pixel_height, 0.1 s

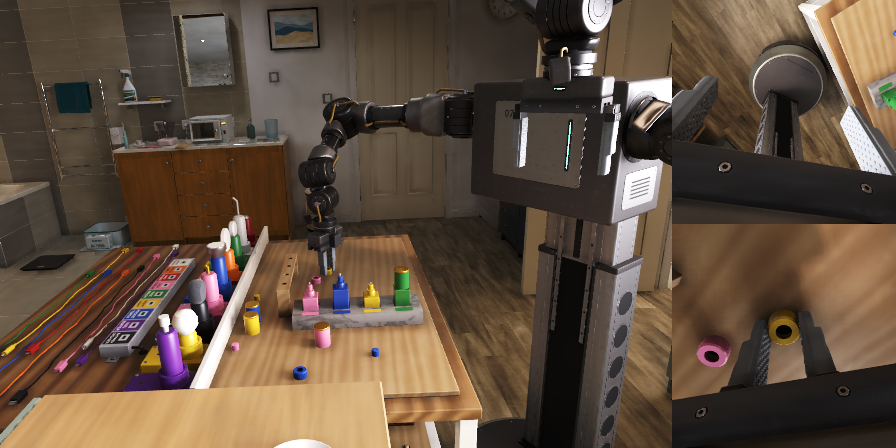R -52 553 1315, 0 100 0, 59 0 81, 26. L 324 147 715, 0 100 0, -72 0 69, 110. Base. Camera 580, -2 30 95, 100 5 0

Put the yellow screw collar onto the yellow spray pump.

R327267031500499500474 B500500500
